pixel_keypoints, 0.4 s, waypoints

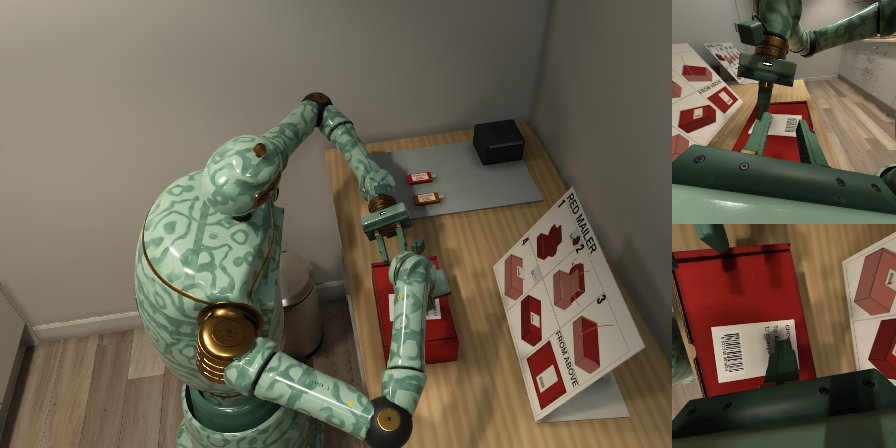R 209 171 1385, 29 36 89, 94 -30 -19, 0. L 137 71 1423, 16 80 -58, -92 34 21, 36. Base. Camera 1225, -8 -70 -71

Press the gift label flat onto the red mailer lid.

R565594502570618502582613501 L541434515536499517566484514 B500500500
